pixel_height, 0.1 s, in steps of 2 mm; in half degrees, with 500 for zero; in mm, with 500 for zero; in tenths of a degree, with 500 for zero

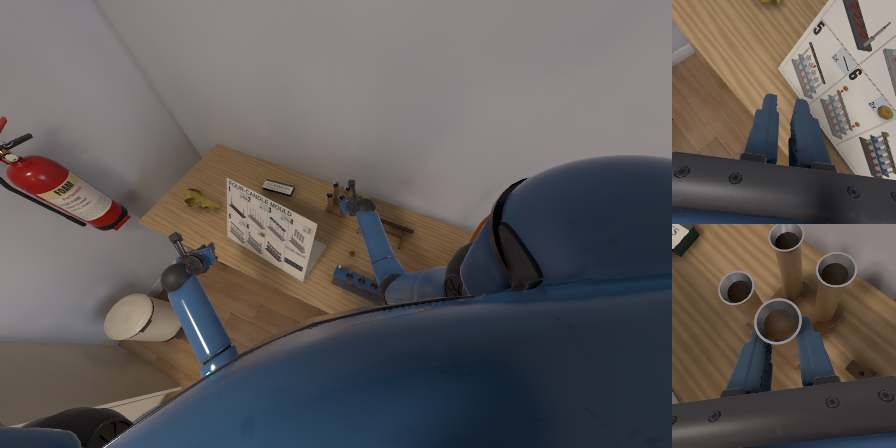R 32 825 579, -31 71 63, 89 0 45, 27. L -449 726 314, -21 71 67, 96 0 30, 16. Base. Camera 1739, 0 87 49, 100 0 0

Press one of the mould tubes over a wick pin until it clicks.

R343198471500498500473 L207247507 B500500500
